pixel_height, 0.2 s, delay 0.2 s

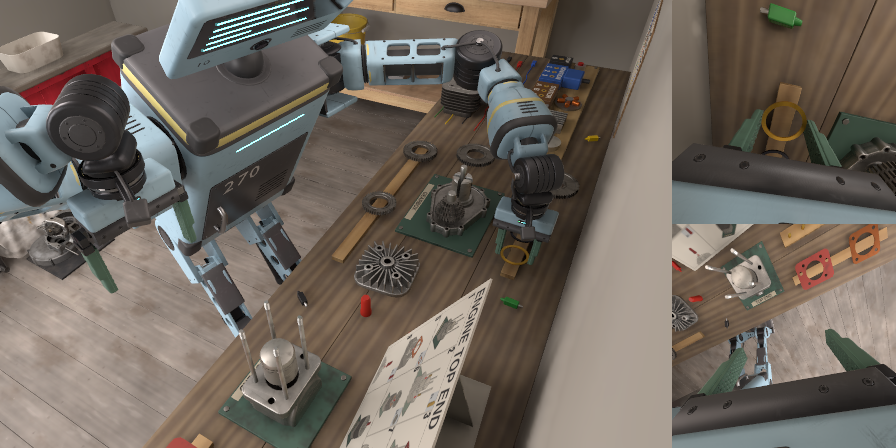R -270 455 460, 0 100 0, -68 0 -73, 110. L 347 764 744, 0 100 1, -86 -1 51, 58. Base. Camera 800, -3 67 75, 100 5 0

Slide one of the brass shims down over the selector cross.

R149255345 L505216111500500500486 B500500500
